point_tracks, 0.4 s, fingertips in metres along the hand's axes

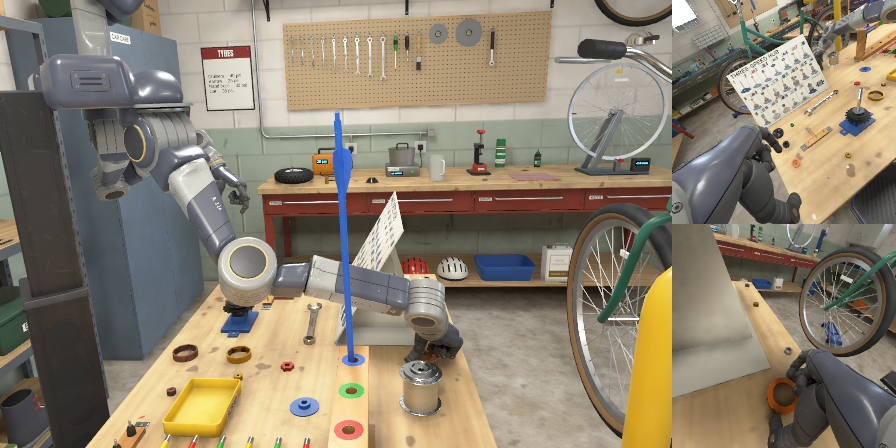R 182 275 986, -22 83 52, 76 -19 62, 37, tips 15 11 113, 15 83 114, 6 43 74, -10 40 66, -21 39 60. L -312 -37 1393, -3 100 1, -97 -3 25, 41, tips 15 -9 117, 15 -85 118, 6 -44 74, -10 -40 66, -22 -39 60. Base. Camera 1393, -3 -97 -26
0: (441.2, 313.0, 0.924)
1: (413.0, 360.1, 0.968)
2: (430.7, 350.1, 1.004)
3 thumb: (0.015, 0.011, 0.113)
4 index: (0.015, 0.083, 0.114)
5 middle: (0.006, 0.043, 0.074)
6 ring: (-0.010, 0.040, 0.066)
7 little: (-0.021, 0.039, 0.060)
10: (230.4, 169.8, 1.392)
11: (220.0, 210.3, 1.400)
12: (238.8, 210.8, 1.385)
13 thumb: (0.015, -0.009, 0.117)
14 index: (0.015, -0.085, 0.118)
15 middle: (0.006, -0.044, 0.074)
16 ring: (-0.010, -0.040, 0.066)
17 little: (-0.022, -0.039, 0.060)
base: (0.000, 0.000, 0.000)

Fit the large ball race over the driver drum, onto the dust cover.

0: (440.9, 317.7, 0.926)
1: (414.3, 363.5, 0.973)
2: (429.0, 355.1, 1.003)
3 thumb: (0.016, 0.018, 0.106)
4 index: (0.016, 0.075, 0.107)
5 middle: (0.006, 0.043, 0.075)
6 ring: (-0.010, 0.041, 0.065)
7 little: (-0.021, 0.039, 0.059)
10: (230.4, 169.8, 1.391)
11: (219.9, 210.3, 1.400)
12: (238.8, 210.8, 1.385)
13 thumb: (0.016, -0.009, 0.117)
16 ring: (-0.010, -0.040, 0.065)
